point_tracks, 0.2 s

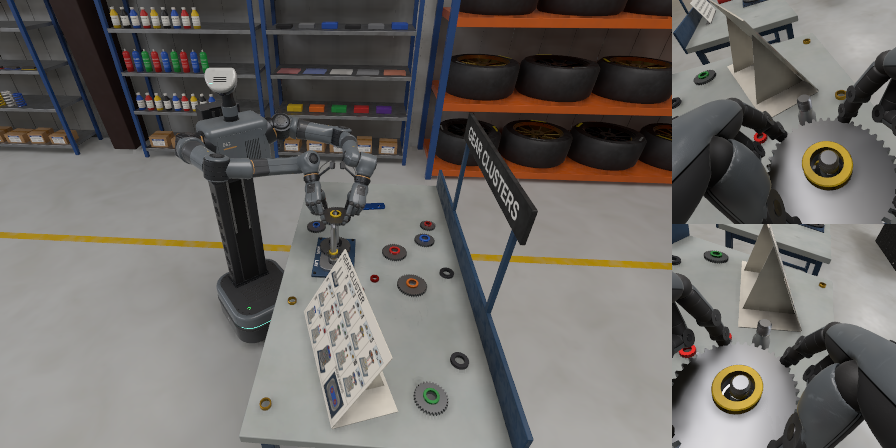R -46 -40 1480, 35 78 52, -21 61 -77, 54, tips 9 -1 123, 28 96 126, 6 44 64, -13 42 57. L 41 -37 1476, -37 74 56, -6 -63 78, 57, tips 10 2 123, 28 -98 125, 6 -45 64, -14 -42 56. Base. Camera 1881, 0 -81 -58
0: (312.1, 188.3, 1.418)
1: (325.8, 207.7, 1.508)
2: (321.4, 218.5, 1.452)
3: (0.009, -0.001, 0.123)
4: (0.028, 0.096, 0.126)
5: (0.006, 0.044, 0.064)
6: (-0.013, 0.042, 0.057)
10: (357.3, 190.2, 1.408)
11: (344.4, 208.1, 1.505)
12: (346.0, 219.7, 1.446)
13: (0.010, 0.002, 0.123)
14: (0.028, -0.098, 0.125)
15: (0.006, -0.045, 0.064)
16: (-0.014, -0.042, 0.056)
base: (0.000, 0.000, 0.000)

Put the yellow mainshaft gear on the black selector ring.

0: (313.3, 190.7, 1.424)
1: (326.7, 210.8, 1.509)
2: (323.5, 219.5, 1.464)
3: (0.018, 0.017, 0.125)
4: (0.027, 0.079, 0.127)
6: (-0.013, 0.041, 0.058)
10: (354.6, 193.5, 1.414)
11: (342.1, 212.0, 1.506)
12: (342.8, 221.3, 1.459)
13: (0.017, -0.016, 0.125)
14: (0.027, -0.078, 0.127)
16: (-0.013, -0.042, 0.056)
